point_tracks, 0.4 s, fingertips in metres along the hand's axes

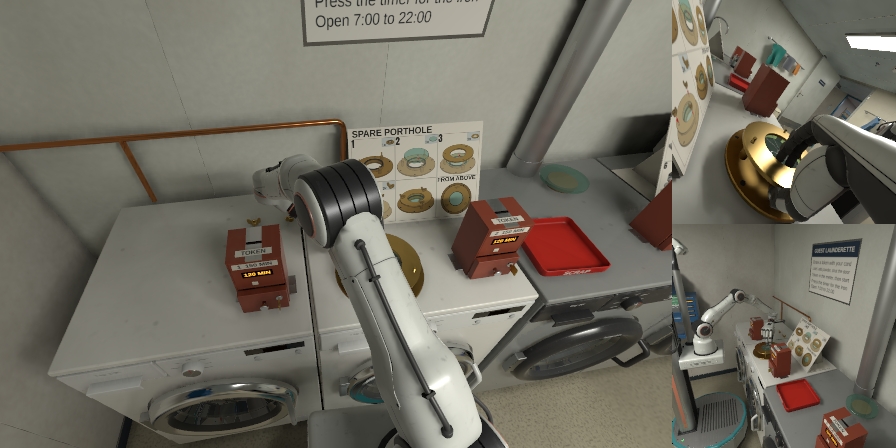R 49 81 881, 36 73 57, 84 1 -55, 42, tips 22 35 176, 33 98 177, 9 100 177, -14 57 90, -30 56 81. Base. Head -6 46. Camera 1587, 0 -70 -72
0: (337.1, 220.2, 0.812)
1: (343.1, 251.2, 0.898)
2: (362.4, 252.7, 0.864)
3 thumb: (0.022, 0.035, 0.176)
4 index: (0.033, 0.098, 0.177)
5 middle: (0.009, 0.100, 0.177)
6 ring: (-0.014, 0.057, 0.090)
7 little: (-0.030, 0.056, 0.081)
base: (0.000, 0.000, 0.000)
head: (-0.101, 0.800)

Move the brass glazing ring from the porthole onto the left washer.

0: (343.2, 218.8, 0.800)
1: (345.3, 249.2, 0.888)
2: (360.4, 251.9, 0.867)
3 thumb: (0.024, 0.060, 0.170)
4 index: (0.032, 0.085, 0.174)
5 middle: (0.009, 0.085, 0.173)
6 ring: (-0.014, 0.058, 0.084)
7 little: (-0.030, 0.058, 0.076)
